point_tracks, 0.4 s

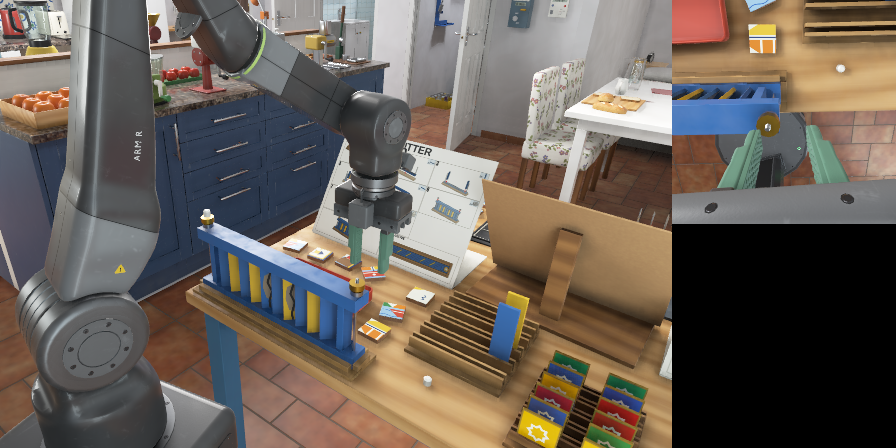R 53 58 789, -2 89 45, 83 26 -49, 40. Base. Camera 1429, 3 -89 -45
0: (372.5, 189.7, 0.735)
1: (352.5, 253.6, 0.803)
2: (384.9, 264.8, 0.774)
base: (0.000, 0.000, 0.000)

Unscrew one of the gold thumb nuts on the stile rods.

0: (360.8, 196.0, 0.747)
1: (341.6, 258.3, 0.815)
2: (373.0, 269.9, 0.786)
